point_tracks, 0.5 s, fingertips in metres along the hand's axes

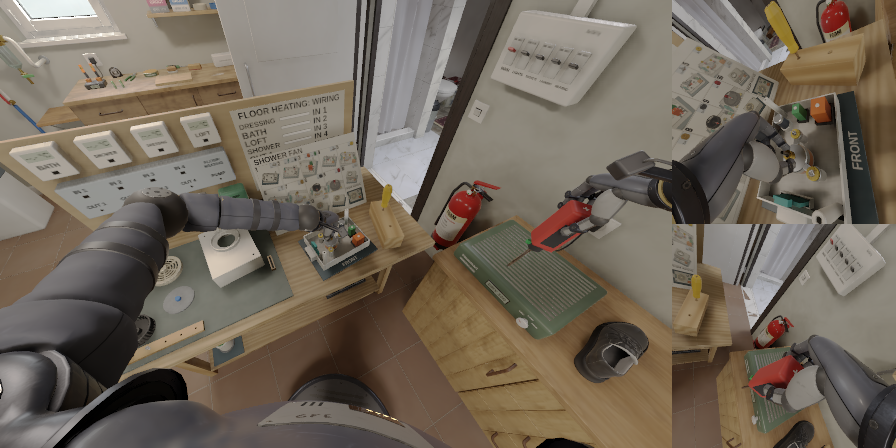R 454 -5 433, 0 64 77, 28 -74 62, 35, tips 27 22 124, 20 73 126, 3 71 125, -13 63 121, -28 67 109. L -19 42 802, 0 64 77, -45 69 -57, 5, tips 15 -31 124, 16 -58 126, 7 -44 69, -10 -41 61, -22 -40 55. Base. Head 8 50. Camera 717, 0 -64 -77
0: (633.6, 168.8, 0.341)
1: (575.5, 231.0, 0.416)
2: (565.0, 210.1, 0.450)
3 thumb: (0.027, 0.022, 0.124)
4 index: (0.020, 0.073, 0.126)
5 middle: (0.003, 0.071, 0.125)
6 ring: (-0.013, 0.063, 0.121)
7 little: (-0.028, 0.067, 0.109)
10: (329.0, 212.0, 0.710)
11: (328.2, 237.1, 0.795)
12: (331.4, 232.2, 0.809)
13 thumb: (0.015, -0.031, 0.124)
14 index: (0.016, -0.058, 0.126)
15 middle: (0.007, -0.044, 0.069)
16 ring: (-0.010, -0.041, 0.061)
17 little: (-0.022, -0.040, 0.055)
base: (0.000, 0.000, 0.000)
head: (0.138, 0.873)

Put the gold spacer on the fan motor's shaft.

0: (634.3, 168.3, 0.339)
1: (574.4, 227.7, 0.419)
2: (566.8, 212.5, 0.444)
3 thumb: (0.025, 0.038, 0.121)
4 index: (0.020, 0.061, 0.124)
5 middle: (0.003, 0.068, 0.124)
6 ring: (-0.012, 0.062, 0.120)
10: (329.1, 214.4, 0.718)
11: (328.5, 238.5, 0.804)
12: (331.1, 234.6, 0.816)
13 thumb: (0.015, -0.034, 0.124)
14 index: (0.016, -0.056, 0.125)
17 little: (-0.021, -0.040, 0.054)
